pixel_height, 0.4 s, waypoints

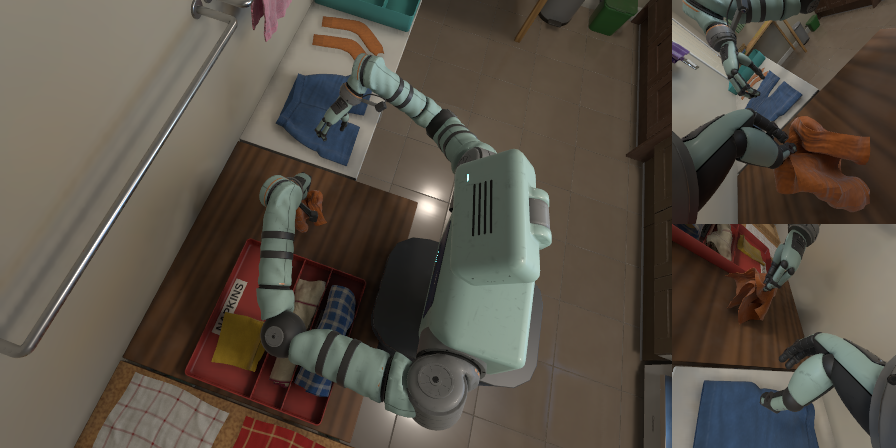R 66 897 644, 0 100 0, -85 0 -53, 48, tips 13 9 104, 18 70 105, 3 70 105. L -15 910 445, 0 100 0, -32 0 -95, 0, tips 18 -42 101, 16 -52 105, 4 -29 99. Base. Camera 1024, 8 92 37, 100 -8 0

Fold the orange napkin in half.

R332132126500500500499t500500500i500500500m500500500 L301190143t500475483i500525488m500501498 B500500500
